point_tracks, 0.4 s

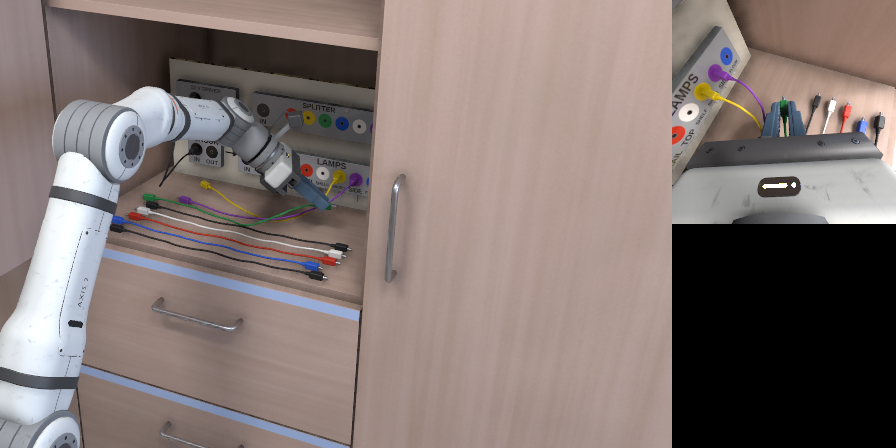R -27 -42 1447, 71 61 34, 6 43 -90, 11. Base. Camera 655, 5 -90 -43
0: (272.0, 158.7, 1.405)
1: (319.8, 196.8, 1.460)
2: (320.6, 203.5, 1.433)
base: (0.000, 0.000, 0.000)

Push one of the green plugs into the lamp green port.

0: (259.9, 151.0, 1.400)
1: (303.7, 184.7, 1.475)
2: (307.3, 188.7, 1.459)
